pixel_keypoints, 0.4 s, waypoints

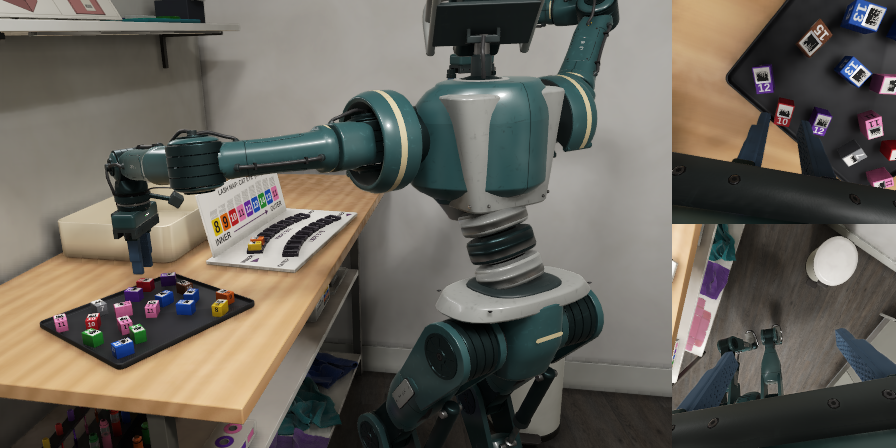R 356 -326 1625, 4 96 29, 89 -17 43, 110. L -395 83 1257, 4 95 30, -13 30 -94, 31. Base. Camera 1314, -4 -96 -29

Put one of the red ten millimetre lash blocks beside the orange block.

R634245500 L301496508304586508314572507 B500500500
